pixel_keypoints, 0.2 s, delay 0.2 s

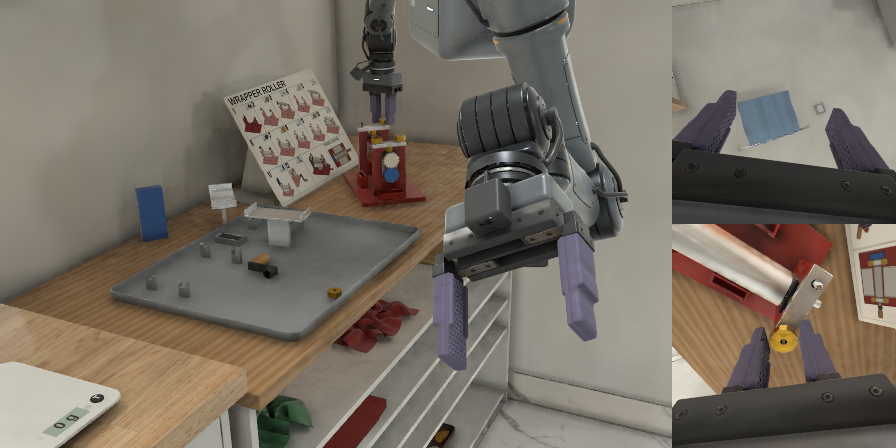R 124 -276 2088, 4 93 36, -78 -19 60, 33. L 132 82 591, -9 80 -59, 79 -30 -53, 94. Base. Camera 1499, -4 -93 -35

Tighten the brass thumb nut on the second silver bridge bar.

R545274500549343505543341495 L669473500 B500500500
